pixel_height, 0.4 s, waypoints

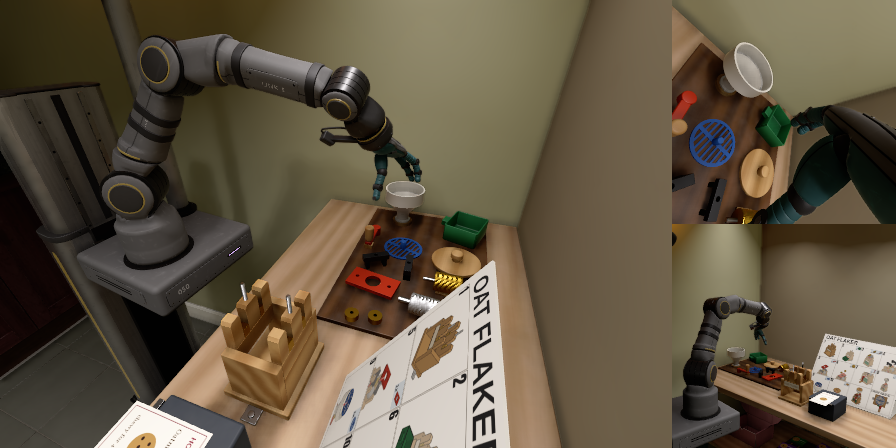R 115 263 574, 18 97 -19, 72 0 70, 81, tips 12 -22 97, 18 101 97, 3 101 99. Base. Camera 453, -1 51 86, 100 2 0

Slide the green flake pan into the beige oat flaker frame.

R396188190t500500500i500500500m500500499 B557547563
